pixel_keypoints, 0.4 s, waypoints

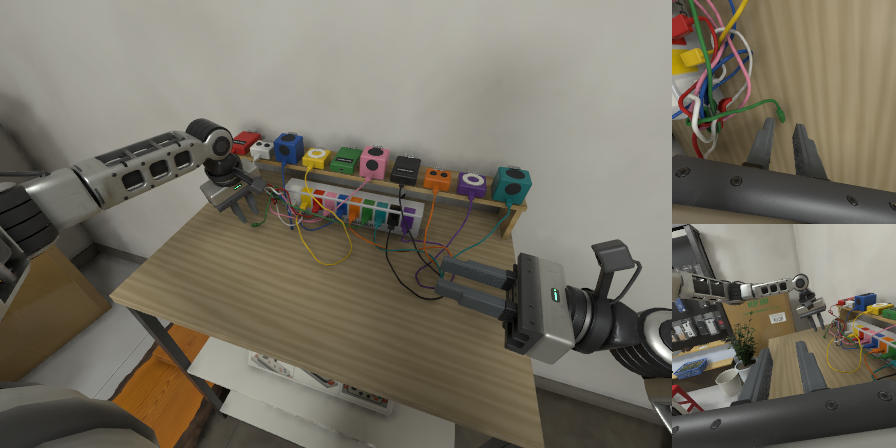R 141 66 368, -91 -28 30, 41 -61 67, 29. L -204 -25 684, 8 59 81, -70 61 -37, 23. Base. Head 25 42. Camera 505, 0 -74 -67

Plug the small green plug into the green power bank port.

R720629500 L381440503408497508416473508 B500500500
